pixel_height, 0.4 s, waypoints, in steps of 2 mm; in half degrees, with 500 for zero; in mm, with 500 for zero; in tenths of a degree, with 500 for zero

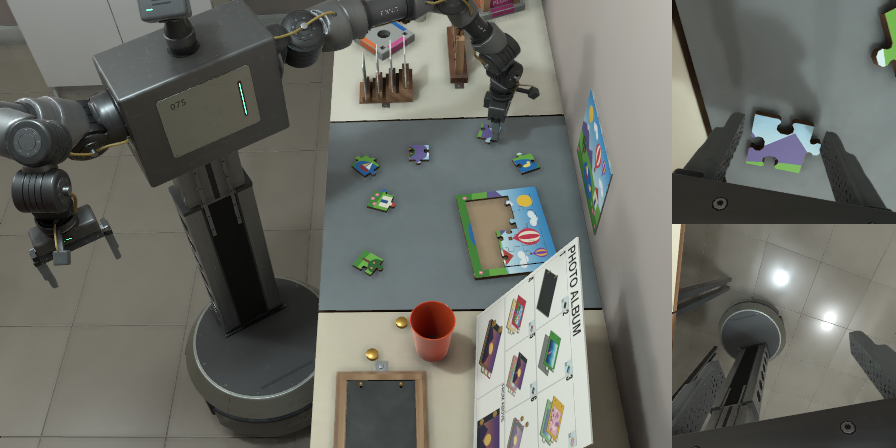R -551 1139 841, 0 100 0, -87 0 -49, 110. L 331 1628 1622, 0 100 0, -35 0 -94, 67. Base. Camera 2557, -6 78 62, 100 8 0

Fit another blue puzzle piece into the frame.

R083265709 L497130457 B500500500
